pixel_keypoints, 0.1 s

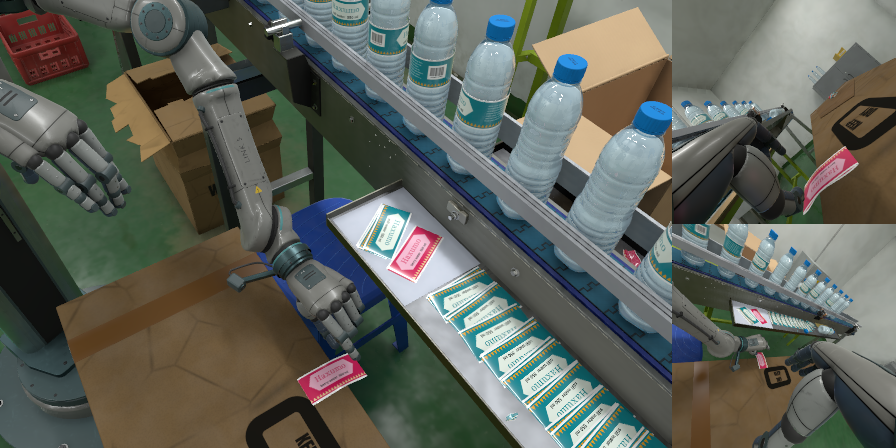R -292 -47 595, 0 66 75, 97 18 -16, 93, tips 15 -10 122, 21 103 119, 4 105 123, -13 105 119, -28 101 98. L 11 184 797, 45 85 27, -45 -5 89, 28, tips 15 -15 122, 15 -80 123, 6 -36 86, -8 -31 78, -19 -32 71. Camera 765, 0 -66 -75

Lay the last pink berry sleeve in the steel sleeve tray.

R194302500 L469593532499681531515694527t500500500i500500500m500500500r500500499l500500501
